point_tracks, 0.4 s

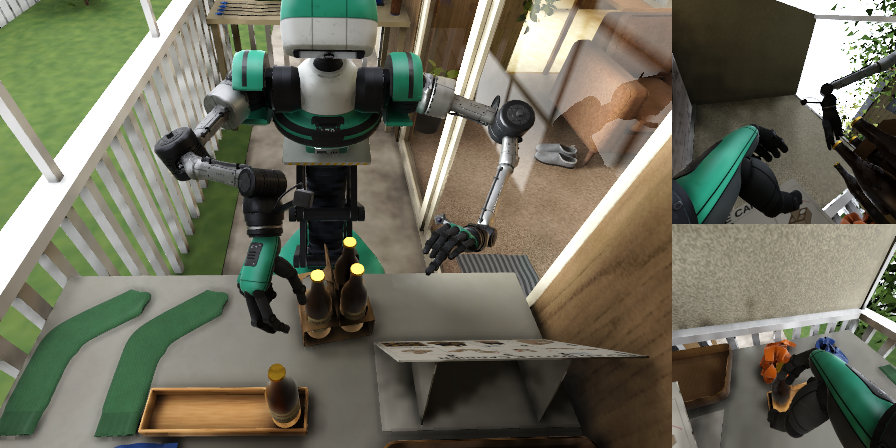R -77 149 642, 46 77 44, -53 63 -57, 44, tips 15 17 124, 24 76 126, 6 76 125, -10 40 66, -21 39 60. L 201 77 807, -68 63 -37, 18 63 75, 57, tips 15 -10 124, 21 -83 126, 4 -83 125, -13 -83 122, -28 -85 109. Base. Camera 865, 3 -67 -74
0: (250.6, 259.1, 0.589)
1: (300.6, 296.8, 0.660)
2: (278.3, 325.5, 0.624)
3: (0.015, 0.017, 0.124)
4: (0.024, 0.076, 0.126)
5: (0.006, 0.076, 0.125)
6: (-0.010, 0.040, 0.066)
7: (-0.021, 0.039, 0.060)
10: (460.6, 223.8, 0.851)
11: (429.0, 268.9, 0.836)
12: (429.4, 248.6, 0.778)
13: (0.015, -0.010, 0.124)
14: (0.021, -0.083, 0.126)
15: (0.004, -0.083, 0.125)
16: (-0.013, -0.083, 0.122)
17: (-0.028, -0.085, 0.109)
base: (0.000, 0.000, 0.000)

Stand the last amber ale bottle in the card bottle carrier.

0: (231.3, 302.6, 0.559)
1: (286.3, 340.5, 0.624)
2: (259.6, 372.2, 0.589)
3: (0.015, 0.018, 0.124)
5: (0.006, 0.076, 0.126)
6: (-0.010, 0.041, 0.065)
7: (-0.021, 0.039, 0.059)
10: (460.7, 223.8, 0.851)
11: (429.0, 268.9, 0.836)
12: (429.4, 248.5, 0.778)
16: (-0.013, -0.084, 0.122)
